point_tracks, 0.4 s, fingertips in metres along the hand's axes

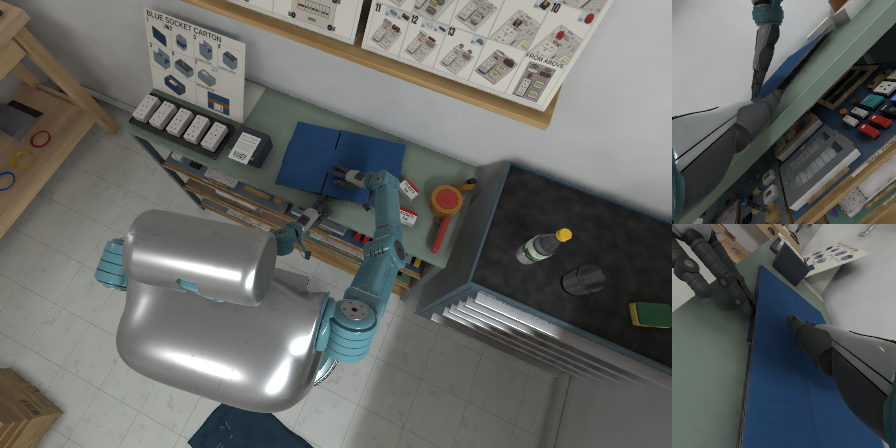R 64 -130 1355, -3 29 96, -73 -66 17, 30, tips 56 104 74, 28 142 98, -1 154 100. L -77 -8 1340, 15 10 98, -49 87 -1, 29, tips 55 -104 74, 27 -143 97, 3 -152 104. Base. Camera 2072, -1 -34 -94
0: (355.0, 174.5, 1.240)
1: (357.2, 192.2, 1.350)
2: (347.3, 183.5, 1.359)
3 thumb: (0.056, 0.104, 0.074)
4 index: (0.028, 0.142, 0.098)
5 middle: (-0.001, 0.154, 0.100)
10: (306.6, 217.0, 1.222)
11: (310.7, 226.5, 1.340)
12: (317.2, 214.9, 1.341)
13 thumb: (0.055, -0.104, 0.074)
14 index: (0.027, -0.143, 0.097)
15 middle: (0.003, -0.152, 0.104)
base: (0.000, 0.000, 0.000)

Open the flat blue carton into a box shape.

0: (353.4, 177.4, 1.251)
1: (355.9, 195.0, 1.359)
2: (348.6, 189.3, 1.367)
4 index: (0.028, 0.140, 0.100)
5 middle: (0.016, 0.133, 0.119)
10: (310.6, 210.7, 1.228)
11: (314.1, 221.7, 1.345)
12: (320.5, 209.5, 1.347)
14 index: (0.026, -0.143, 0.097)
15 middle: (0.003, -0.155, 0.097)
